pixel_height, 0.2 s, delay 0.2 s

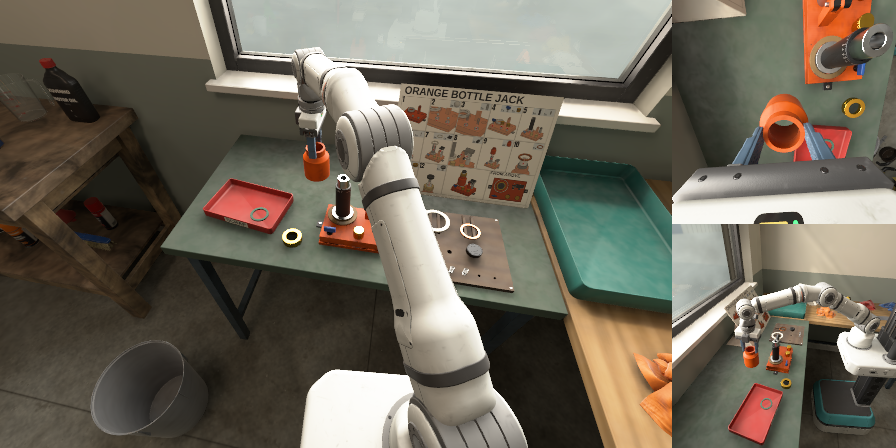R -60 504 729, 1 100 1, -19 1 -98, 56. Base. Camera 684, 0 75 66, 100 0 0

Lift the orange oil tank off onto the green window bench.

R315168099500498500488 B500500500
